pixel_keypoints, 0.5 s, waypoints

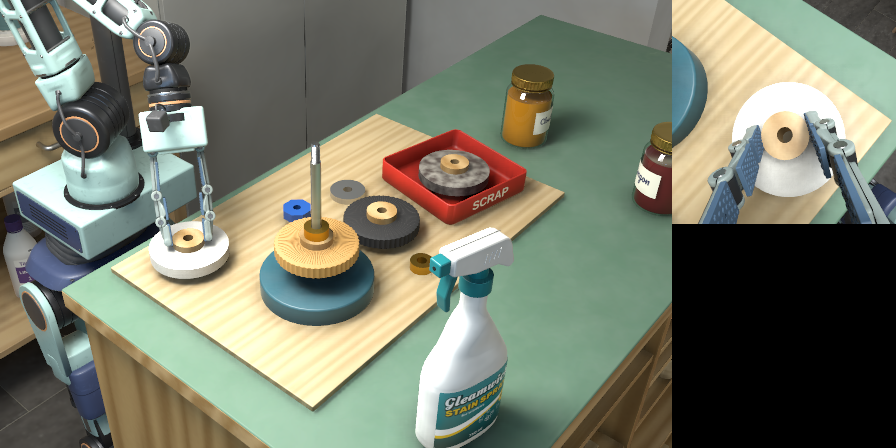R -228 8 1290, 11 99 13, -97 13 -18, 46. Base. Camera 842, 0 -80 -59

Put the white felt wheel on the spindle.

R355232402392357406349367401 B500500500
